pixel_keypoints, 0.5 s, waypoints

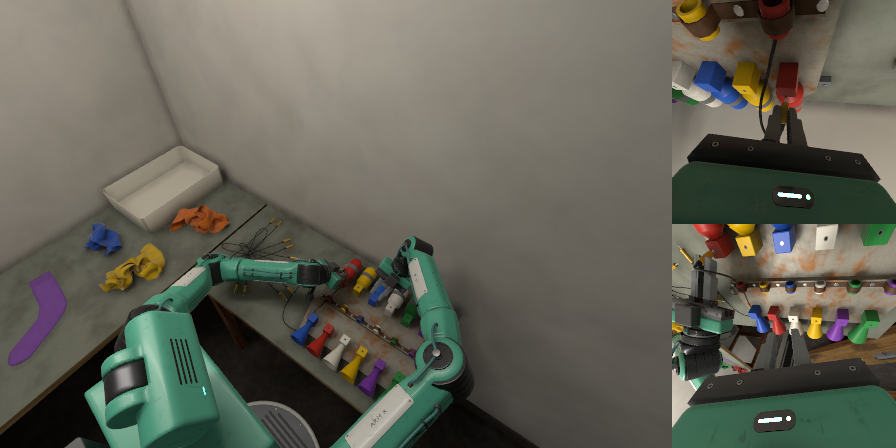R 135 226 1062, -50 71 50, 77 62 -11, 22. L 23 191 1238, 53 12 84, -64 -58 50, 10. Base. Camera 1145, 1 -65 -76

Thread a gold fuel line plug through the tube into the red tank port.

R562567500 L487577512503574509506579514 B500500500
